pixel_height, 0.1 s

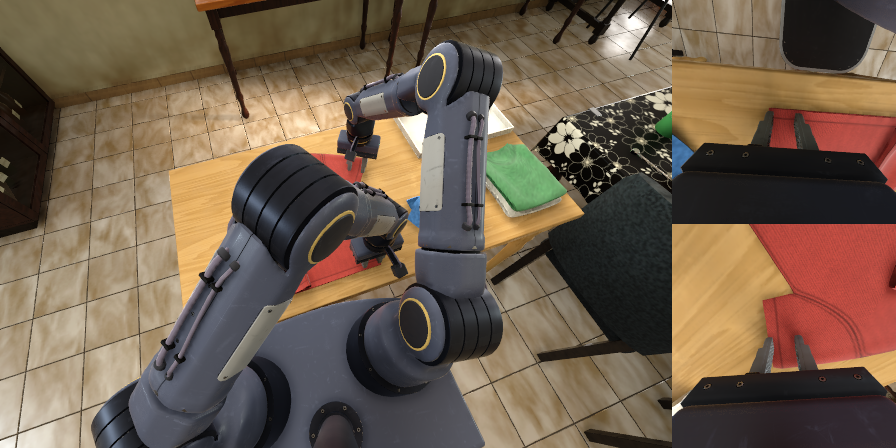R 62 711 584, 0 100 1, -98 0 22, 30. L 91 712 283, -1 100 0, -94 -1 -33, 29. Base. Camera 726, 0 88 48, 100 0 0

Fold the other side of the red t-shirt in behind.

R355166014500500500495 L370260013500500499496
